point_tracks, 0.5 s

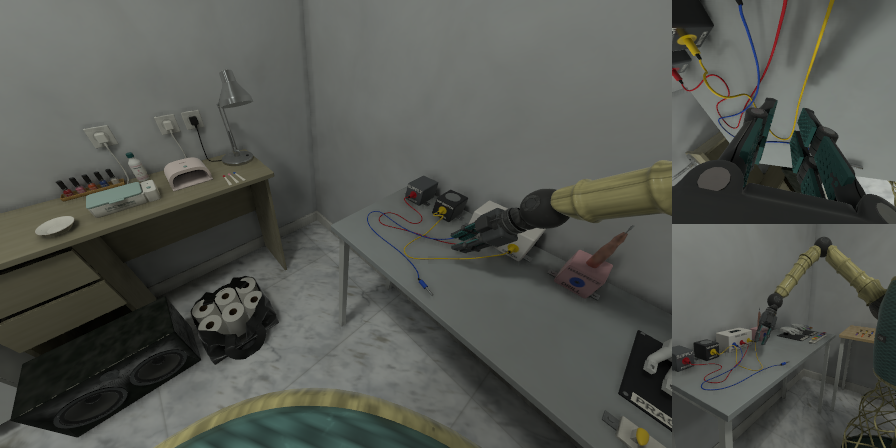R 380 54 716, -32 38 87, -16 88 -44, 28. Base. Camera 605, 0 -76 -65
0: (497.4, 226.3, 0.612)
1: (460.5, 233.5, 0.727)
2: (461.7, 248.3, 0.706)
base: (0.000, 0.000, 0.000)

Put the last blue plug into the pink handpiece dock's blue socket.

0: (468.3, 229.0, 0.598)
1: (445.8, 246.5, 0.707)
2: (439.2, 256.8, 0.681)
